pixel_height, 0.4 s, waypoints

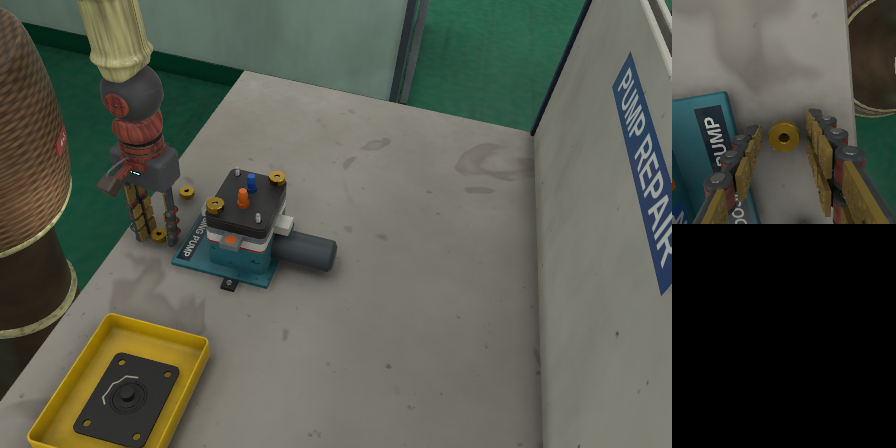R -241 712 665, 0 100 0, -93 0 36, 40. Camera 737, 7 71 70, 100 -10 0

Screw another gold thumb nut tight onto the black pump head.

R158230024500500500474
